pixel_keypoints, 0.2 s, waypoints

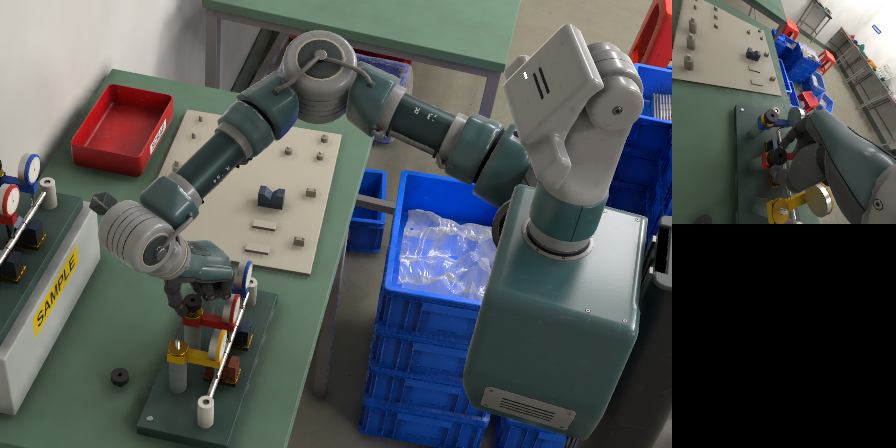R -199 108 1433, -10 74 67, 71 -41 57, 16, tips 15 24 124, 15 69 125, 7 42 72, -10 41 64, -22 39 58. Base. Camera 1183, 10 -74 -67

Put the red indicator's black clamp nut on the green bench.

R360521500345616503373609497t500500500i500500500m500501501r500500502l500500501 B500500500
